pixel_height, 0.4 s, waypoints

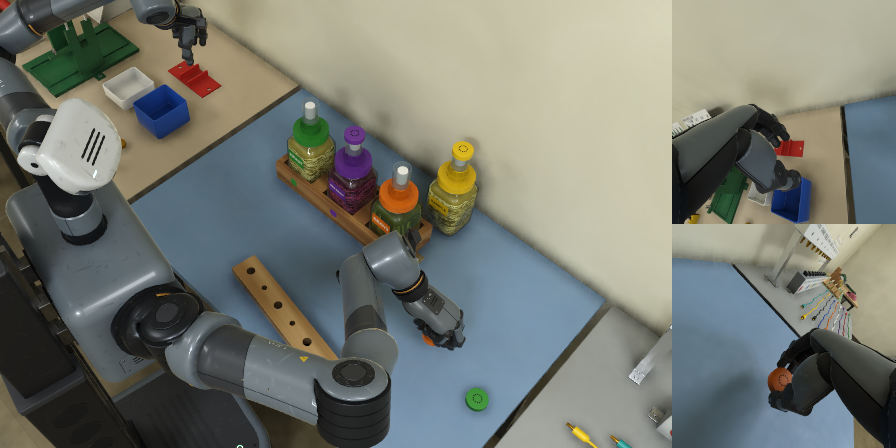R 205 1147 590, 0 100 -1, 86 0 -51, 36, tips 17 19 123, 26 71 125, 6 72 124, -13 41 58. L -294 955 1166, 1 100 0, -16 1 -99, 48, tips 17 -14 124, 26 -78 125, 6 -79 125, -13 -40 66. Base. Camera 1207, 1 81 59, 100 -1 0

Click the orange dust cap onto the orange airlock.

R434328062500495500485t501507499i500497499m500495498r500501499 L193048252500500500499t500500500i500500500m500500500r500500500 B500500500
